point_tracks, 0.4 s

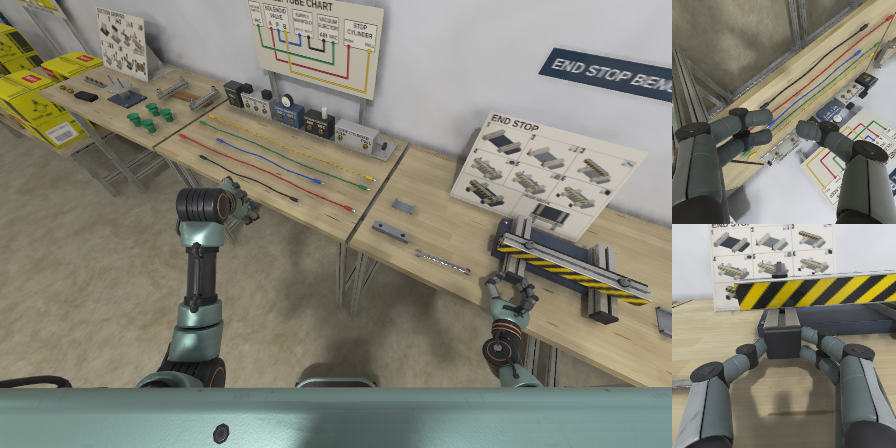R 492 158 713, 50 -63 60, 86 41 -29, 34, tips 0 -27 145, 12 24 146, -12 24 146. L -251 -68 707, -2 -15 99, -50 -85 -14, 23, tips 0 21 130, 12 -19 131, -12 -19 130. Base. Head 0 54. Camera 1572, 0 -58 -81
0: (506.8, 315.6, 0.641)
1: (500.8, 275.0, 0.721)
2: (521.2, 284.1, 0.705)
3: (0.000, -0.027, 0.145)
4: (0.012, 0.024, 0.146)
5: (-0.012, 0.024, 0.146)
10: (227.6, 201.1, 0.588)
11: (240.5, 191.8, 0.704)
12: (248.9, 205.1, 0.710)
13: (0.000, 0.021, 0.130)
14: (0.012, -0.019, 0.131)
15: (-0.012, -0.019, 0.130)
base: (0.000, 0.000, 0.000)
head: (-0.001, 0.948)

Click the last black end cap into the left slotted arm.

0: (507.4, 312.2, 0.646)
1: (504.1, 273.4, 0.723)
2: (518.8, 279.9, 0.712)
3: (0.000, 0.001, 0.134)
4: (0.012, 0.003, 0.139)
5: (-0.012, 0.003, 0.139)
10: (227.3, 201.2, 0.588)
11: (240.3, 191.8, 0.704)
12: (248.7, 205.1, 0.710)
head: (-0.003, 0.947)
